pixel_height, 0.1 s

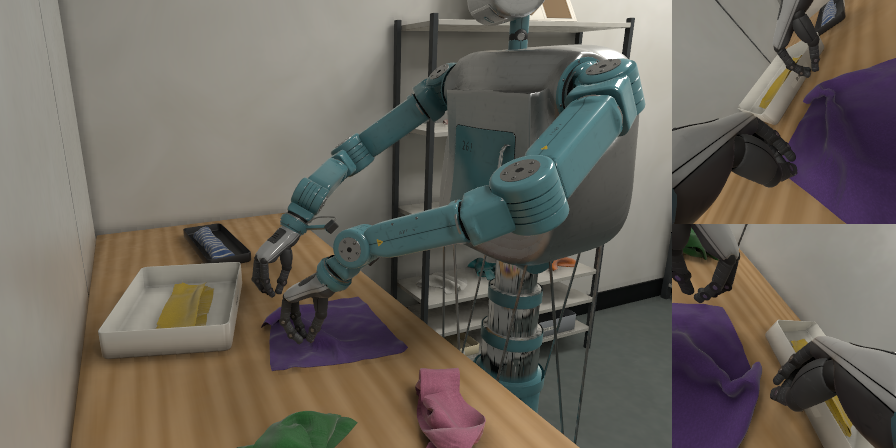R -144 464 1057, -2 100 -2, -82 -3 -57, 3, tips 15 38 124, 21 57 125, 4 56 125. L -65 476 874, -3 100 1, 94 3 -35, 2, tips 15 -39 124, 22 -55 125, 4 -56 125. Base. Camera 532, -1 29 96, 100 2 0

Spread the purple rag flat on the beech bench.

R277286073499503501508t500496500i500502500m500503500 L312331062500490501507t501503500i499497500m500497500 B500500500
